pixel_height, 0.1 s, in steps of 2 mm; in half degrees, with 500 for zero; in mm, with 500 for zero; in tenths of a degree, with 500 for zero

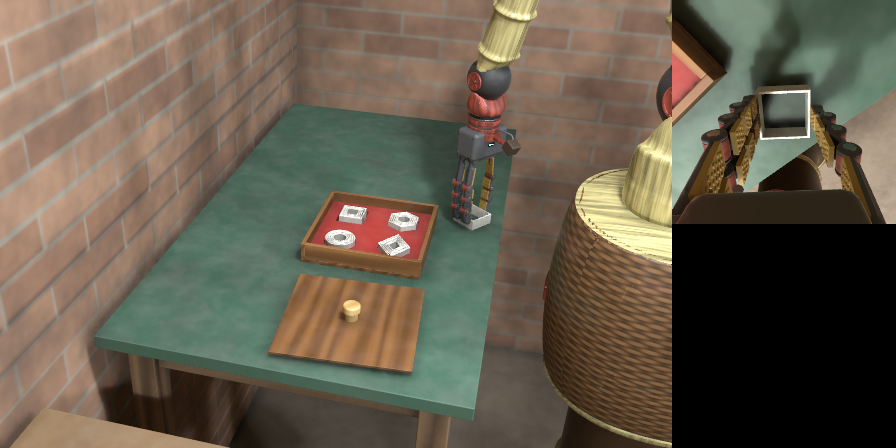R 302 764 1419, 0 100 -1, 80 0 60, 53. Base. Camera 1601, 1 50 87, 100 -2 0

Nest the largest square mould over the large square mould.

R472197429500497500492 B500500500
